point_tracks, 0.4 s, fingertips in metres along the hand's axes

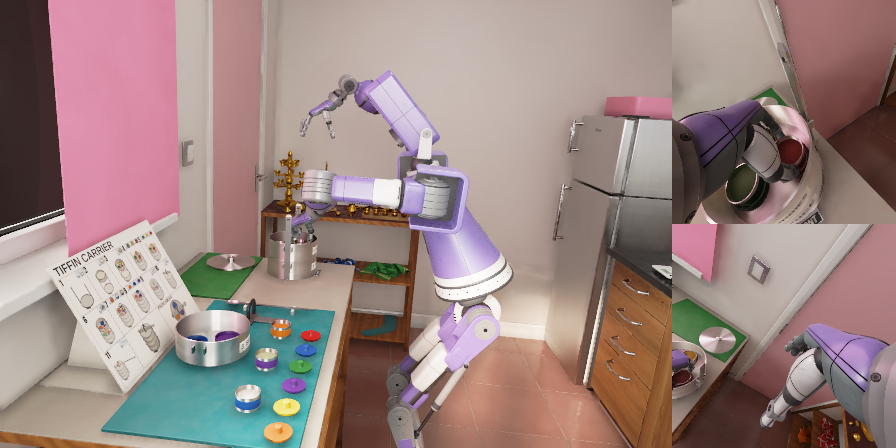R -71 -348 1942, -6 97 25, -99 -8 9, 96, tips 15 -12 123, 21 106 124, 4 106 125, -13 107 122. L -130 65 1831, 0 90 44, 96 12 -24, 29, tips 16 -17 124, 16 -76 125, 6 -45 63, -10 -43 56. Base. Camera 623, 6 -97 -24
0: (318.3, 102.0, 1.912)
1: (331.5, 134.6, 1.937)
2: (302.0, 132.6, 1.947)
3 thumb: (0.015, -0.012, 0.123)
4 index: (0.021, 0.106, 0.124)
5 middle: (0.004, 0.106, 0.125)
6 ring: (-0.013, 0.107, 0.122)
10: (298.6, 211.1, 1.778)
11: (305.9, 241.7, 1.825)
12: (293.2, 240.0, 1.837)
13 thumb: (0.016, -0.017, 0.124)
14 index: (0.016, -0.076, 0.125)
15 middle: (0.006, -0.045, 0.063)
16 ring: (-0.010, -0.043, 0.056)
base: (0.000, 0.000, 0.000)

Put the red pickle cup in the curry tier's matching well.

0: (318.3, 101.9, 1.912)
1: (331.5, 134.6, 1.937)
2: (302.0, 132.6, 1.947)
10: (298.6, 211.0, 1.778)
11: (306.4, 241.7, 1.825)
12: (292.6, 239.8, 1.838)
13 thumb: (0.016, -0.013, 0.124)
14 index: (0.015, -0.080, 0.125)
